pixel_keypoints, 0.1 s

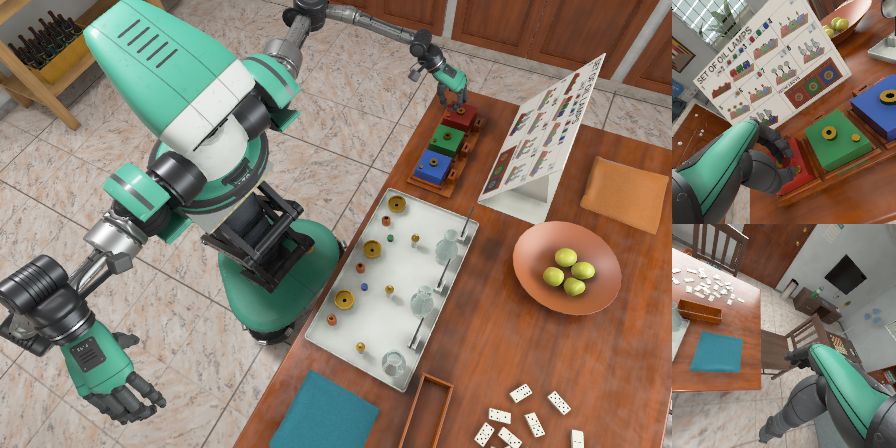R -309 238 657, 10 47 88, 53 72 -45, 96, tips 15 -12 123, 21 106 124, 4 106 125, -13 107 122, -28 104 102. L 357 -370 1272, 16 49 86, -88 -31 34, 10, tips 16 -34 124, 24 -59 125, 6 -58 125, -11 -43 56, -22 -42 51. Base. Camera 1092, -10 -47 -88

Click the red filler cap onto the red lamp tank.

R264699500t500500500i500500500r500500500 L615280510608324508615326511t500480493i498509497m500510495r500500500l501501501 B500500500
